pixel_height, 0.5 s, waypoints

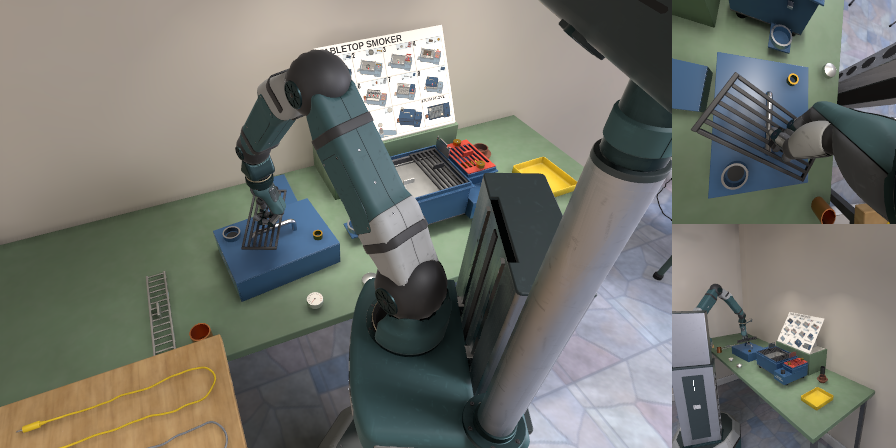R -229 783 850, -59 80 14, 78 60 -18, 0, tips 40 61 114, 22 49 123, 5 41 112. Base. Camera 960, -2 69 72, 100 3 0

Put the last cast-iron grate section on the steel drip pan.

R325185212493483498500t478499503i500496498m500500500 B500500500
